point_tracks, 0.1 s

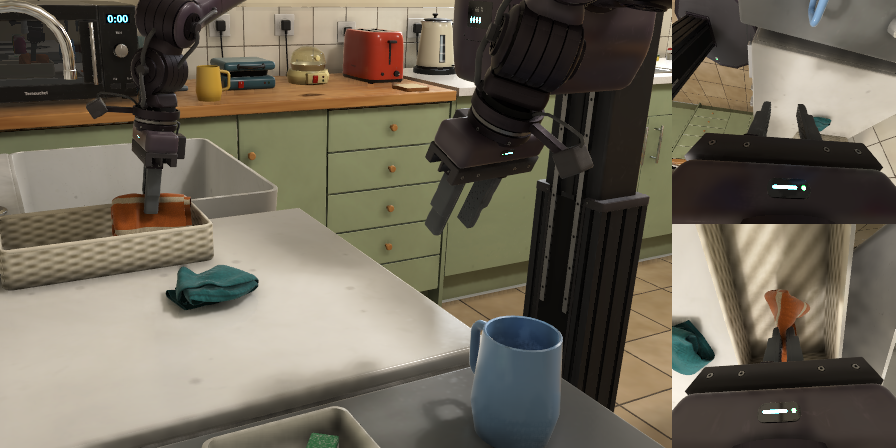R -291 -31 1108, -14 96 26, -43 -29 85, 7. L 127 -7 766, -26 73 63, -83 16 -53, 37. Base. Camera 1258, 2 -95 -32
0: (154.4, 127.6, 1.077)
1: (150.9, 205.8, 1.097)
2: (147.4, 201.3, 1.120)
10: (496.4, 126.2, 0.690)
11: (432.0, 221.1, 0.751)
12: (471.2, 212.7, 0.781)
base: (0.000, 0.000, 0.000)

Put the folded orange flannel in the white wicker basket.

0: (157.1, 153.6, 1.092)
1: (152.9, 230.1, 1.113)
2: (149.8, 225.4, 1.134)
10: (496.3, 125.1, 0.691)
11: (432.0, 219.9, 0.752)
12: (471.2, 211.6, 0.782)
